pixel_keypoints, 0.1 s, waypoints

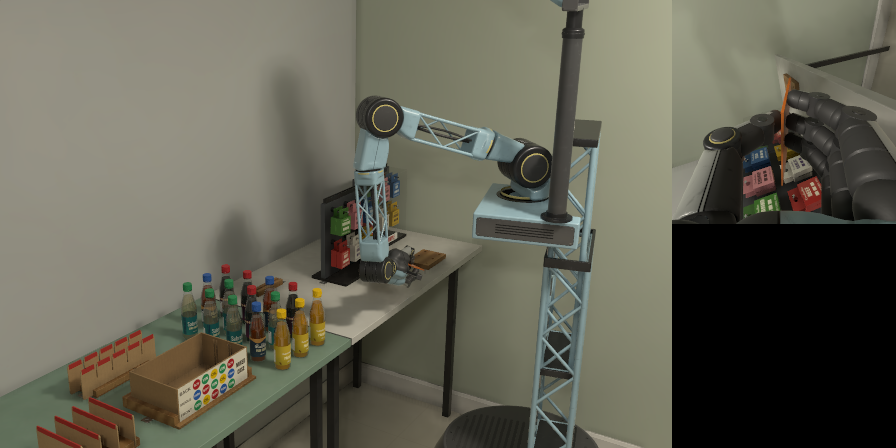R 243 135 2672, 44 -2 90, -32 93 17, 0, tips 0 -10 174, 30 11 173, 0 11 172, -30 11 173. Base. Camera 1901, 0 -95 -31

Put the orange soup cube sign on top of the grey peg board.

R551532503567533501564541501t500510496i500492496m500493496r500493497 B501500500
